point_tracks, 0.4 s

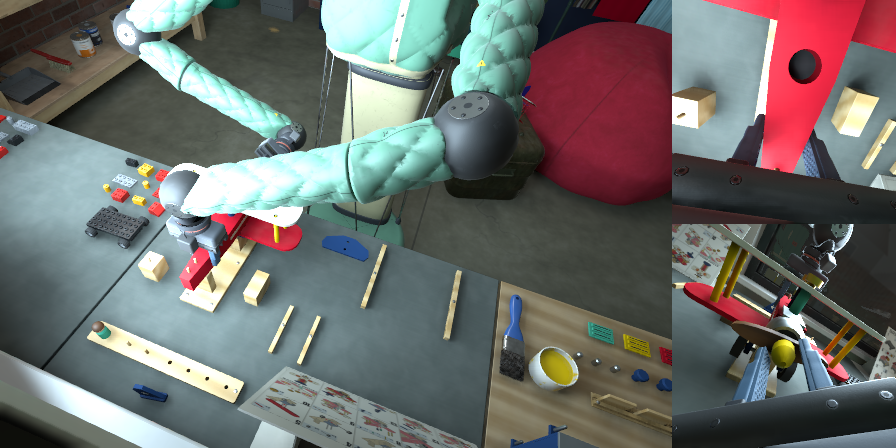R -204 -116 1017, -34 72 -60, -60 -66 -45, 35. L -295 73 857, -9 62 78, 93 33 -15, 40. Base. Camera 854, 9 -62 -78
0: (278.7, 152.9, 1.089)
1: (266.5, 187.1, 1.029)
2: (252.5, 172.7, 1.005)
10: (194.2, 222.6, 0.763)
11: (216.7, 259.6, 0.852)
12: (193.6, 250.7, 0.861)
base: (0.000, 0.000, 0.000)

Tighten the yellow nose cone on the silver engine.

0: (278.9, 152.9, 1.089)
1: (260.5, 187.1, 1.039)
2: (259.0, 173.0, 0.996)
10: (194.2, 222.8, 0.763)
11: (209.0, 256.7, 0.856)
12: (201.3, 253.7, 0.859)
